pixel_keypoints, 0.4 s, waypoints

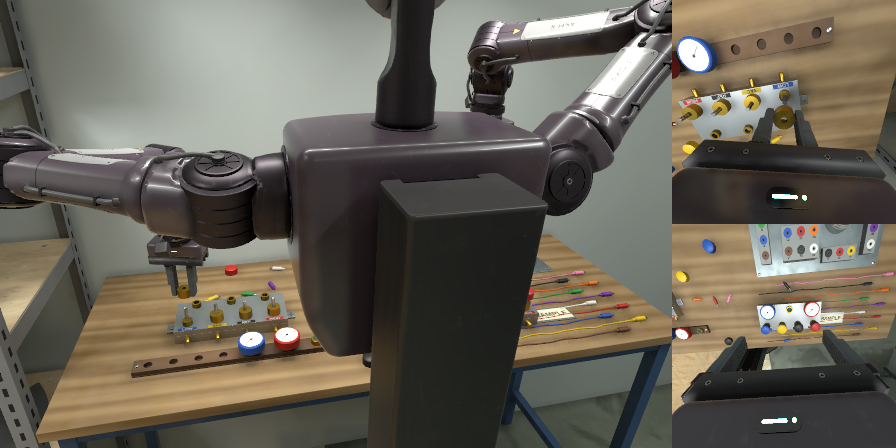R 315 -110 1021, -1 91 42, 98 -8 19, 110. L -329 142 997, -1 91 42, -100 -3 4, 29. Base. Camera 673, 1 -91 -42

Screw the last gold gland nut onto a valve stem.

R648344500613427500666422500 L341525502340597502358599502 B500500500
